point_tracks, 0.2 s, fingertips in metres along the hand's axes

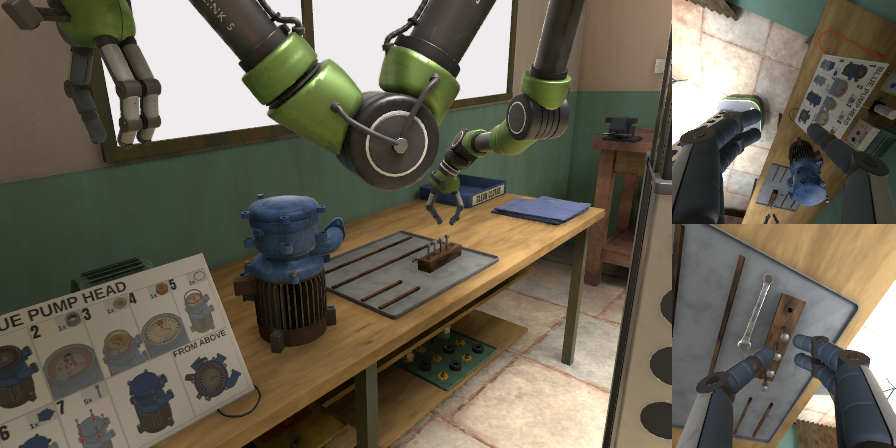R 337 -14 1473, 11 95 29, 95 -1 -32, 20, tips 0 -19 145, 12 18 146, -12 18 146. L -241 -102 523, 4 95 32, -84 -14 52, 50, tips 0 34 145, 12 -33 147, -12 -33 146. Base. Camera 592, -4 -95 -31
0: (443.2, 180.2, 1.439)
1: (438.2, 218.5, 1.480)
2: (451.5, 218.3, 1.467)
3 thumb: (0.000, -0.019, 0.145)
4 index: (0.012, 0.018, 0.146)
5 middle: (-0.012, 0.018, 0.146)
10: (91.6, 9.3, 0.485)
11: (95.2, 128.1, 0.541)
12: (134.0, 130.3, 0.504)
13 thumb: (0.000, 0.034, 0.145)
14 index: (0.012, -0.033, 0.147)
15 middle: (-0.012, -0.033, 0.146)
base: (0.000, 0.000, 0.000)

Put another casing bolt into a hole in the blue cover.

0: (443.2, 181.4, 1.440)
1: (438.2, 219.6, 1.481)
2: (451.6, 219.4, 1.468)
10: (91.6, 9.2, 0.485)
11: (95.3, 128.1, 0.541)
12: (134.0, 130.2, 0.504)
13 thumb: (0.000, 0.035, 0.146)
